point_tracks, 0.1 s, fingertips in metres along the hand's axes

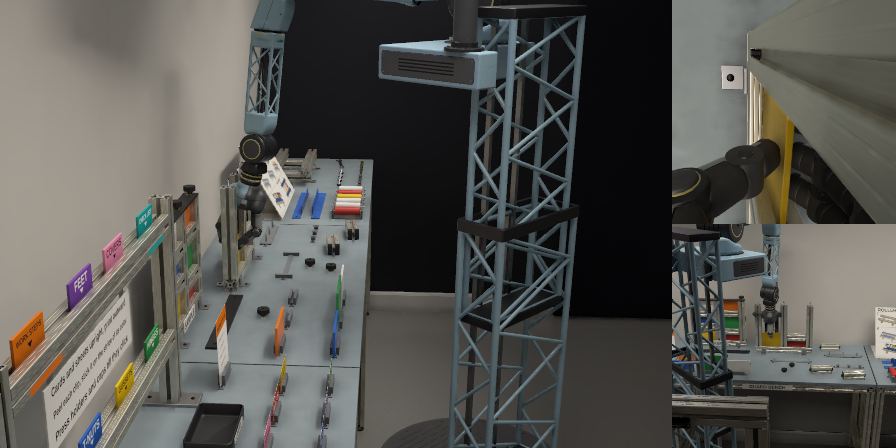R -285 47 2385, -27 92 28, -96 -27 -3, 2, tips 0 -14 175, 30 11 178, 0 11 177, -30 11 178. Base. Camera 1621, 1 -96 -28
0: (244.0, 200.3, 2.351)
1: (237.7, 240.8, 2.385)
2: (230.2, 238.8, 2.384)
3 thumb: (0.000, -0.014, 0.175)
4 index: (0.030, 0.011, 0.178)
5 middle: (0.000, 0.011, 0.177)
6 ring: (-0.030, 0.011, 0.178)
base: (0.000, 0.000, 0.000)

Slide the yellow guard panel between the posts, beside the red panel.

0: (244.1, 200.5, 2.351)
1: (238.0, 241.1, 2.385)
2: (230.0, 238.8, 2.384)
3 thumb: (0.000, -0.015, 0.175)
4 index: (0.030, 0.012, 0.178)
5 middle: (0.000, 0.012, 0.178)
6 ring: (-0.030, 0.012, 0.178)
